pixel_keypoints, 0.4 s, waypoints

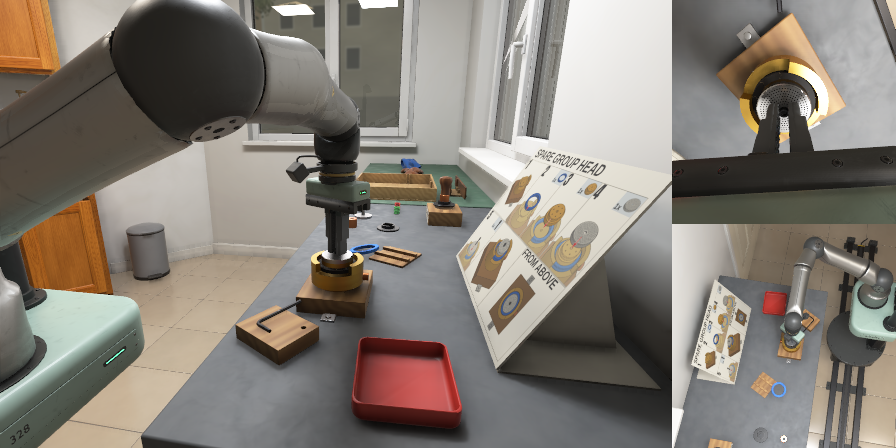R 2 41 668, 0 96 27, -75 -18 63, 9. Base. Camera 326, 0 -96 -28

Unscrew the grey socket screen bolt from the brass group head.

R500434500509537492491529507 B500500500
